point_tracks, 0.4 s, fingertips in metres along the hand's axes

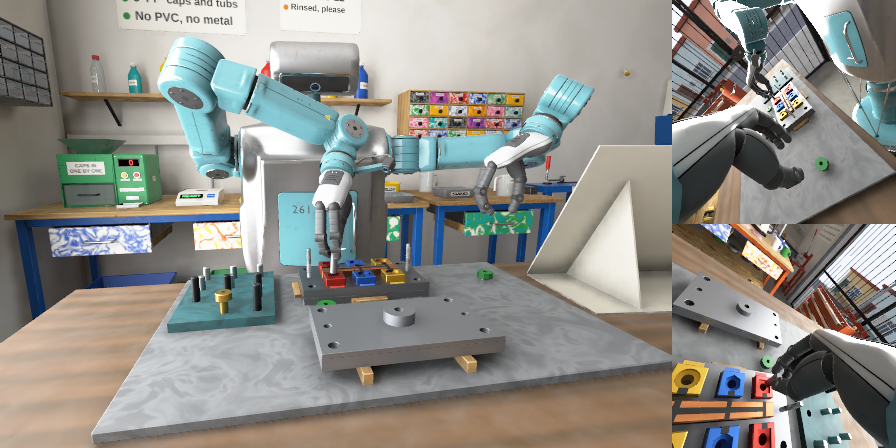R -4 44 609, 0 99 14, -34 13 -93, 1, tips 14 39 124, 25 58 126, 6 53 124. L 308 -33 678, 0 98 19, 96 -5 26, 41, tips 15 -18 124, 23 -74 126, 7 -74 125. Base. Camera 1136, 0 -98 -19
0: (333.0, 177.5, 0.592)
1: (334.9, 248.1, 0.619)
2: (330.6, 250.6, 0.599)
3 thumb: (0.014, 0.039, 0.124)
4 index: (0.025, 0.058, 0.126)
5 middle: (0.006, 0.053, 0.124)
10: (505.1, 140.0, 0.654)
11: (512.7, 205.0, 0.686)
12: (485.2, 206.2, 0.670)
13 thumb: (0.015, -0.018, 0.124)
14 index: (0.023, -0.074, 0.126)
15 middle: (0.007, -0.074, 0.125)
base: (0.000, 0.000, 0.000)

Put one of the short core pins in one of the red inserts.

0: (328.4, 183.2, 0.595)
1: (334.2, 253.1, 0.621)
2: (330.0, 255.8, 0.602)
3 thumb: (0.017, 0.048, 0.121)
4 index: (0.023, 0.050, 0.123)
5 middle: (0.006, 0.052, 0.123)
